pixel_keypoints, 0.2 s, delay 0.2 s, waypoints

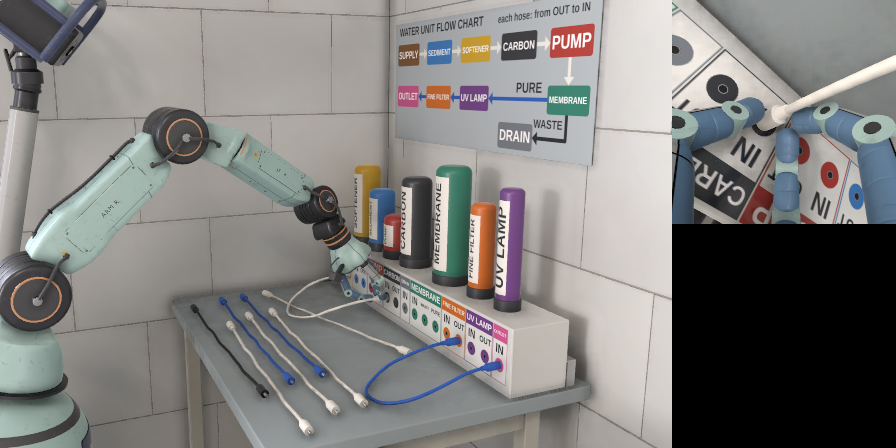R 89 160 1553, 53 80 29, -51 3 86, 18, tips 0 -24 145, 11 9 143, -9 8 145. Base. Camera 523, 0 -98 -20

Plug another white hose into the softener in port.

R495508509523581487511577509t500492502i518508504m482508500 B499500500
